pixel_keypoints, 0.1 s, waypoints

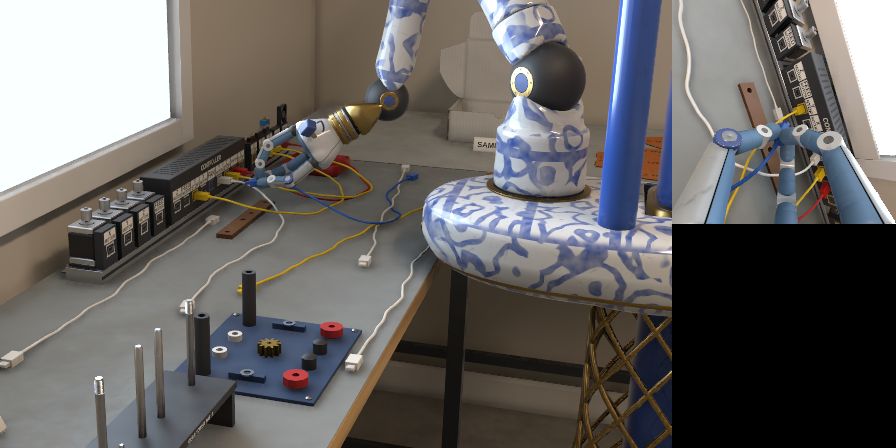R -127 -80 1688, -85 52 6, -34 -64 68, 5, tips 0 -13 145, 3 1 141, -11 11 146. Base. Camera 527, 2 -95 -31

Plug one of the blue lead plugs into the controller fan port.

R466365512410424523409414521t500511494i497498498m512487491 B500500500
